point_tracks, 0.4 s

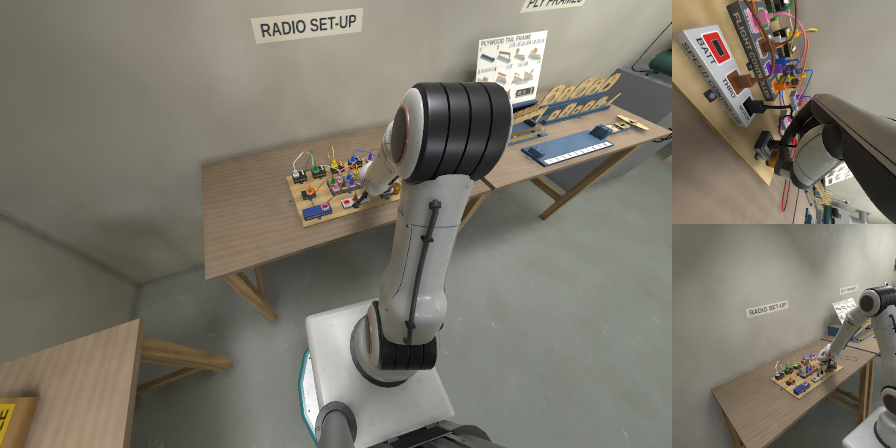R 217 -157 932, 63 25 73, -34 -76 56, 0, tips 23 54 155, 26 78 158, 9 64 89, -15 61 79, -31 59 72. Base. Camera 714, 0 -58 -81
0: (372.6, 173.1, 0.844)
1: (388.3, 186.8, 0.927)
2: (386.0, 183.6, 0.938)
3: (0.023, 0.054, 0.155)
4: (0.026, 0.078, 0.158)
5: (0.009, 0.064, 0.089)
6: (-0.015, 0.061, 0.079)
7: (-0.031, 0.059, 0.072)
base: (0.000, 0.000, 0.000)

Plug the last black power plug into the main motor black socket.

0: (372.7, 172.4, 0.841)
1: (388.5, 186.1, 0.924)
2: (386.2, 182.9, 0.935)
3: (0.025, 0.062, 0.152)
4: (0.028, 0.069, 0.153)
5: (0.009, 0.064, 0.088)
6: (-0.015, 0.062, 0.079)
7: (-0.030, 0.059, 0.073)
